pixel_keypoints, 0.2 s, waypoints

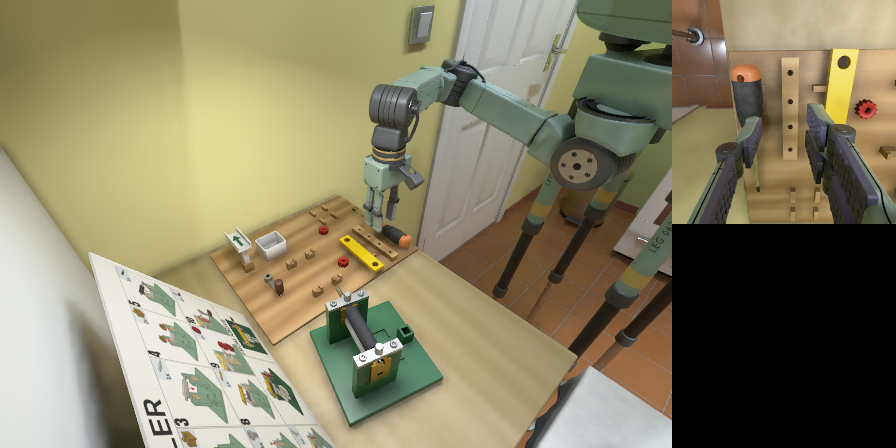R 104 -17 721, 1 78 62, -79 39 -47, 40. Base. Camera 532, -1 -78 -62

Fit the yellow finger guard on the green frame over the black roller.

R536421457542487462521502461 B500500500
